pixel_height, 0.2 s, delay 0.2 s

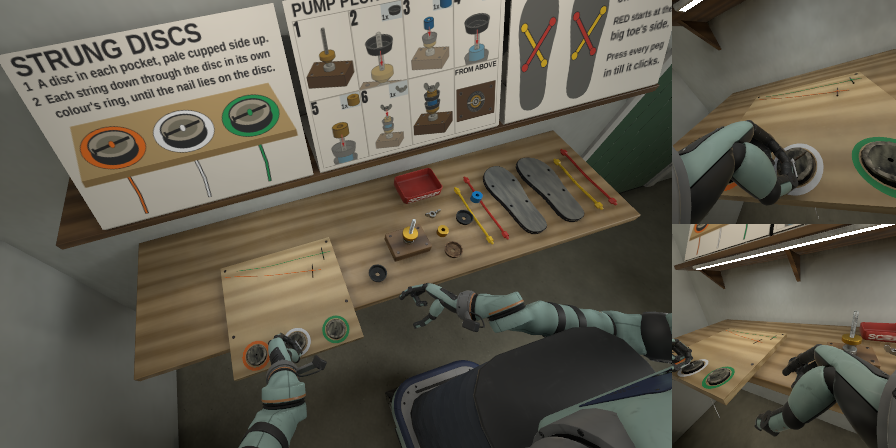R 141 739 230, -71 65 -27, -36 0 93, 39, tips 13 4 105, 12 75 105, 5 37 62. L -136 792 166, 28 90 32, 74 1 -67, 0, tips 14 -33 90, 16 -42 92, 6 -37 56. Base. Camera 802, -4 84 54, 100 4 0

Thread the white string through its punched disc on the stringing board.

R409309063500500500501t500500500i501500500m500499500 L292345004485500513501t500498499i501504497m500500499 B500500500
